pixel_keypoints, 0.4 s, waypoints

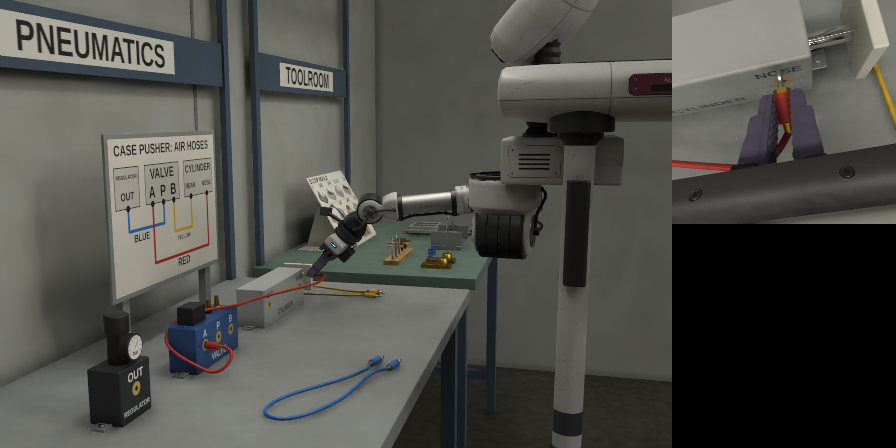R -57 120 1853, -64 71 29, 29 -13 95, 12. Base. Camera 468, -1 -99 -14

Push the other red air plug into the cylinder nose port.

R508521500476572503479570497 B500500500
